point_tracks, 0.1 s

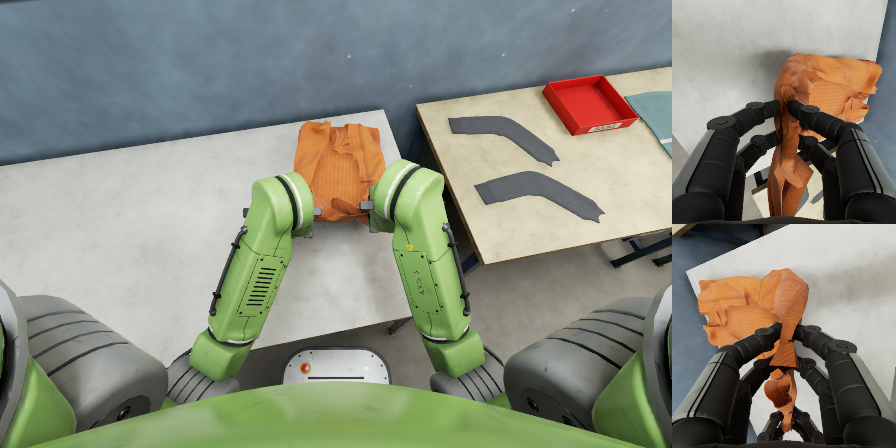R 93 -27 655, -1 4 100, 1 100 -4, 0, tips 19 -6 148, 18 9 148, -18 8 148, -18 -8 149. L -76 -17 683, -1 4 100, -1 -100 4, 1, tips 18 10 145, 18 -8 145, -18 -8 145, -18 9 145. Base. Head 0 63. Camera 869, 0 -44 -90
0: (389.5, 204.6, 0.535)
1: (379.2, 205.6, 0.655)
2: (379.3, 215.0, 0.654)
3: (0.019, -0.006, 0.148)
4: (0.018, 0.009, 0.148)
5: (-0.018, 0.008, 0.148)
6: (-0.018, -0.008, 0.149)
10: (293.3, 210.8, 0.563)
11: (300.3, 210.4, 0.683)
12: (300.3, 220.1, 0.682)
13: (0.018, 0.010, 0.145)
14: (0.018, -0.008, 0.145)
15: (-0.018, -0.008, 0.145)
16: (-0.018, 0.009, 0.145)
base: (0.000, 0.000, 0.000)
head: (-0.001, 1.100)

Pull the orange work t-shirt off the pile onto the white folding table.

0: (390.3, 209.3, 0.526)
1: (379.7, 208.7, 0.646)
2: (379.8, 218.5, 0.646)
3: (0.019, 0.016, 0.137)
4: (0.018, -0.019, 0.132)
5: (-0.018, -0.020, 0.133)
6: (-0.018, 0.021, 0.132)
10: (292.6, 215.2, 0.555)
11: (299.8, 213.9, 0.675)
12: (299.8, 223.0, 0.674)
13: (0.018, -0.004, 0.139)
14: (0.018, 0.010, 0.136)
15: (-0.018, 0.012, 0.135)
16: (-0.018, -0.011, 0.135)
base: (-0.045, -0.001, 0.006)
